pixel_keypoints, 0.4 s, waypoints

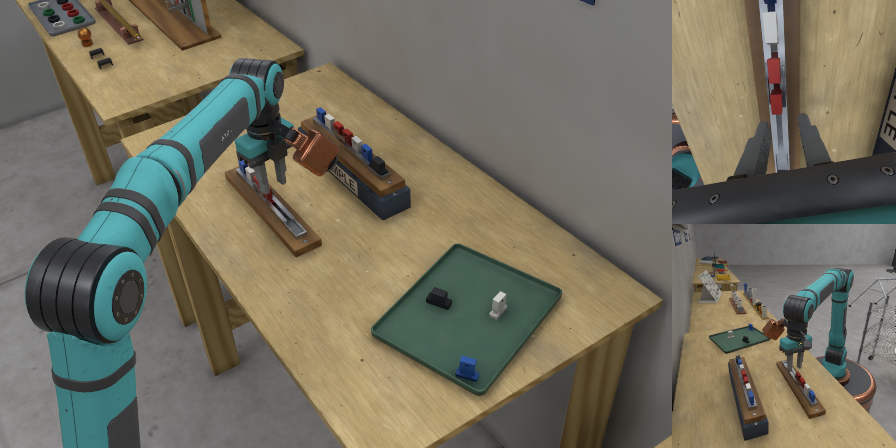R -126 -83 1460, 8 76 64, 74 -48 47, 32. Base. Camera 1827, -8 -76 -64

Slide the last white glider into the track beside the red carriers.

R493394435494485434503460443 B500500500
